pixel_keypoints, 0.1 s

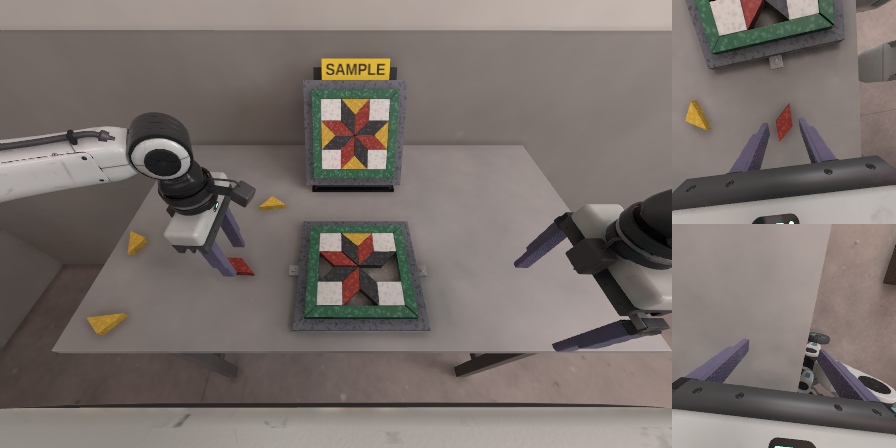R 340 125 419, 0 61 79, 0 79 -61, 128. L -205 64 510, 1 61 80, -5 80 -60, 55. Base. Head 0 53. Camera 495, 0 -61 -79

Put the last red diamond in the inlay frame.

R765559500684550503730688495 L372491505389572504401523504 E500500
